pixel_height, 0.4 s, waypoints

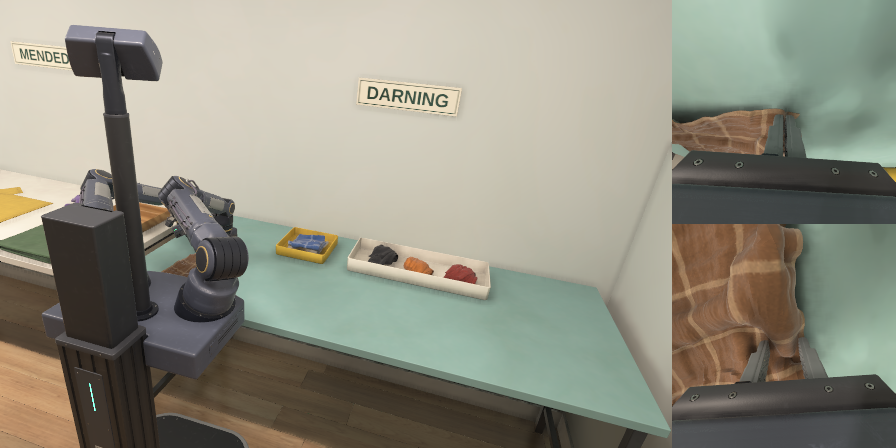R -390 843 1528, 0 100 -1, 43 1 90, 36. L -517 839 1588, 47 85 -25, 47 0 88, 2. Base. Camera 861, 3 40 92, 100 -8 0

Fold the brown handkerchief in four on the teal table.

R224257016500500500500 L197247022500500500502 B500500500
